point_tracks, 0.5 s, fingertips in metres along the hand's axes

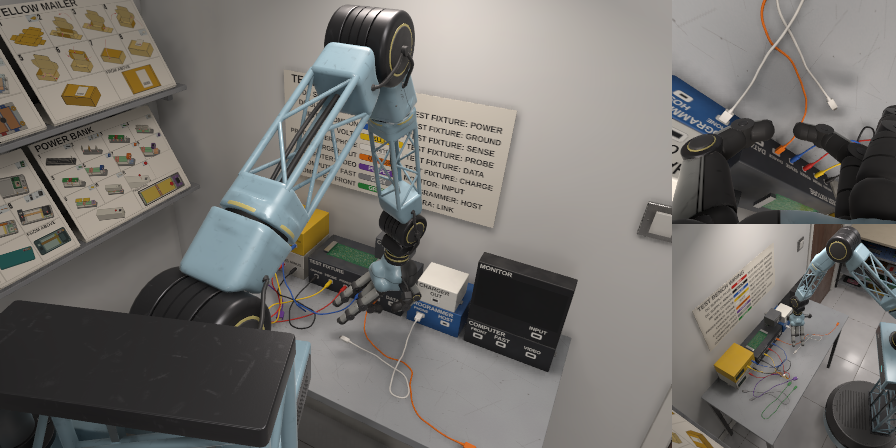R 130 223 1337, -8 81 59, -98 5 -20, 22, tips 0 -24 158, 30 124 157, 0 22 160, -30 124 157. Base. Camera 975, 2 -86 -52
0: (391.9, 274.5, 1.266)
1: (393.3, 308.5, 1.341)
2: (377.6, 309.9, 1.333)
3 thumb: (0.000, -0.024, 0.158)
4 index: (0.030, 0.124, 0.157)
5 middle: (0.000, 0.022, 0.160)
6 ring: (-0.030, 0.124, 0.157)
base: (0.000, 0.000, 0.000)

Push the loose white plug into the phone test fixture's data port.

0: (360.1, 277.9, 1.267)
1: (360.3, 313.7, 1.336)
2: (349.5, 320.5, 1.308)
